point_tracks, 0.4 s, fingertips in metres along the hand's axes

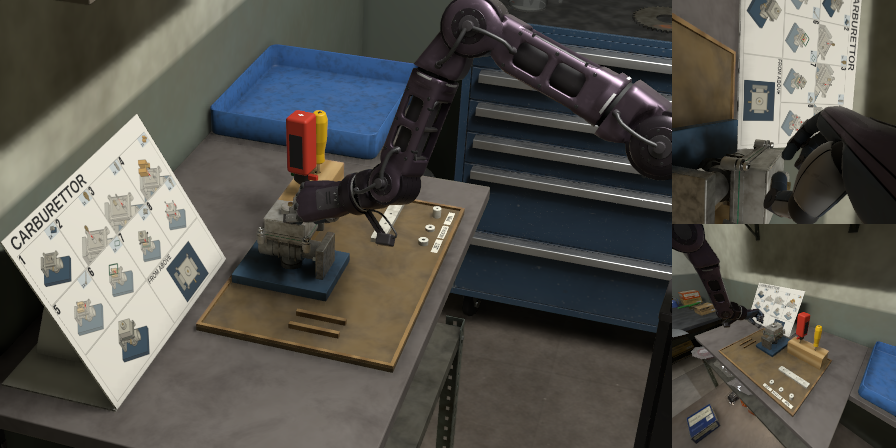R -48 -5 1824, -25 23 94, -97 2 -26, 7, tips 14 25 90, 15 53 92, 6 36 62, -8 34 55, -18 33 50. Base. Camera 2002, 1 -85 -53
0: (323.2, 201.4, 1.711)
1: (313.8, 219.8, 1.827)
2: (297.6, 220.2, 1.820)
3 thumb: (0.014, 0.025, 0.090)
4 index: (0.015, 0.053, 0.092)
5 middle: (0.006, 0.036, 0.062)
6 ring: (-0.008, 0.034, 0.055)
7 little: (-0.018, 0.033, 0.050)
base: (0.000, 0.000, 0.000)

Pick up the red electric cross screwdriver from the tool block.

0: (323.1, 176.4, 1.688)
1: (313.5, 196.8, 1.804)
2: (297.3, 197.1, 1.797)
4 index: (0.014, 0.053, 0.092)
7 little: (-0.018, 0.033, 0.049)
